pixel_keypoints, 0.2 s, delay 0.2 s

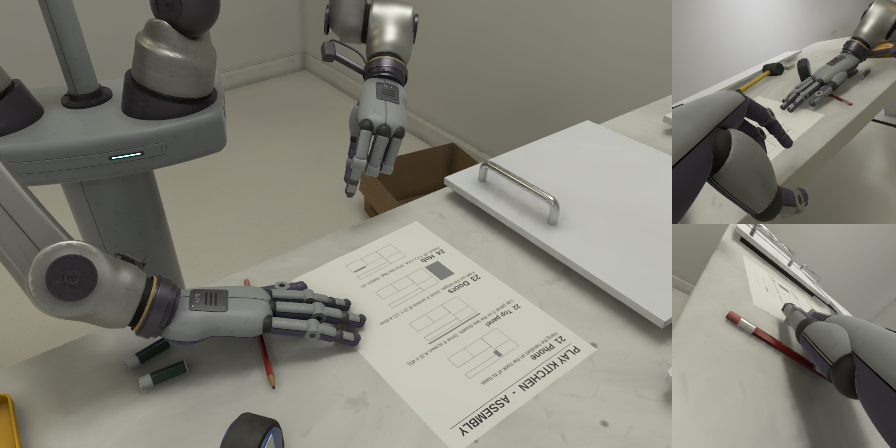R -78 162 675, 35 73 58, 93 -36 -10, 32, tips 61 115 82, 33 157 107, 6 169 112, -22 159 107. L 26 -62 805, -26 91 31, -13 -35 93, 25, tips 17 -19 137, 25 -84 138, 5 -36 99, -11 -31 88. Camera 1222, -4 -80 -60

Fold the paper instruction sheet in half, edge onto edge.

R384548588409653576435645575t500500500i499497504m500493507r500501499 L541313500515429498520440503t500500500i500501500m500500500r500500500
